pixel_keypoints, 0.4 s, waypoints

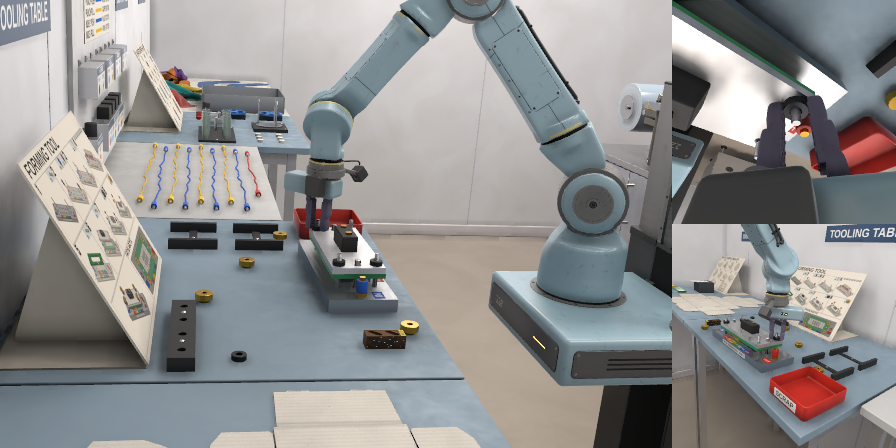R -26 0 1467, -7 96 27, -85 -20 48, 19. Base. Camera 480, 7 -96 -27

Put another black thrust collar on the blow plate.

R490403501497503498473495502 B500500500
